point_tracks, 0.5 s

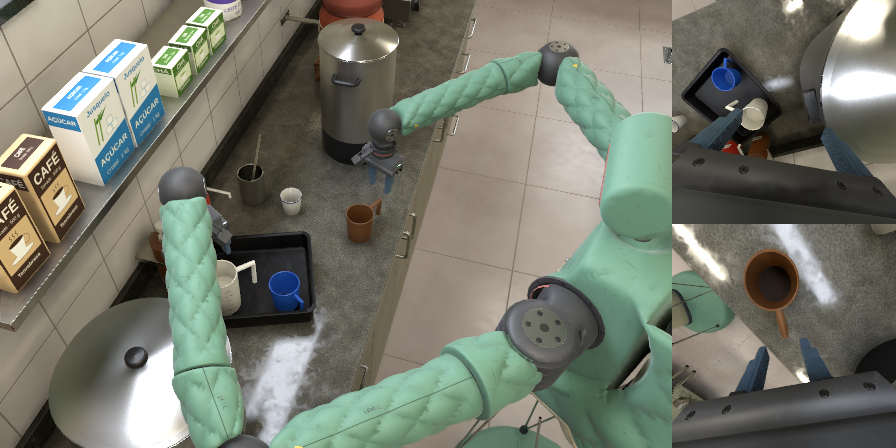R 125 -112 1742, 0 67 74, -74 -50 46, 44. L -276 80 1275, 1 68 74, -74 50 -45, 110. Camera 2257, 0 -67 -74
0: (381.8, 151.0, 1.654)
1: (388.2, 188.7, 1.728)
2: (370.8, 178.2, 1.757)
10: (190.5, 222.2, 1.187)
11: (173.8, 278.6, 1.246)
12: (226.8, 245.4, 1.305)

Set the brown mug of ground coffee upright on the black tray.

0: (381.7, 153.6, 1.662)
1: (388.2, 191.1, 1.736)
2: (370.8, 180.5, 1.765)
10: (190.1, 222.1, 1.187)
11: (173.4, 278.4, 1.246)
12: (226.4, 245.3, 1.305)
